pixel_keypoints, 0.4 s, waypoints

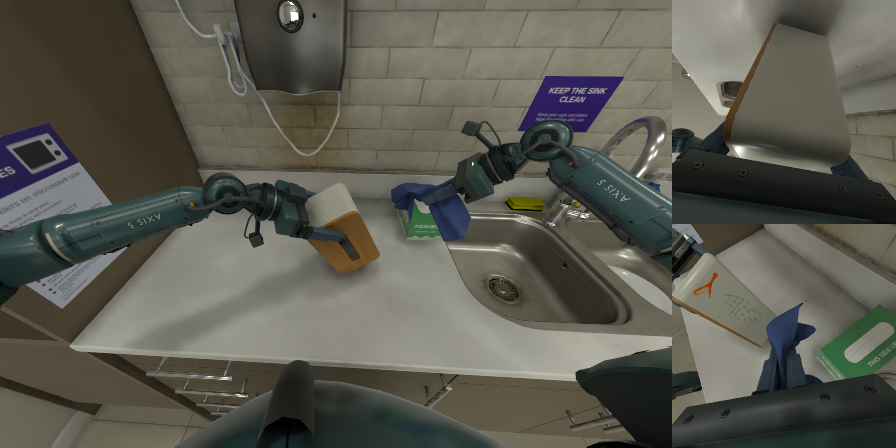R 214 -61 513, -62 35 70, 44 -58 69, 9. L -16 -15 490, 80 18 57, -29 -71 64, 100. Base. Head -9 40. Camera 494, 0 -76 -64

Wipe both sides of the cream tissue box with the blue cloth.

R649419499591463504593456495 L439492544481486538498532535 B500500500 E501500
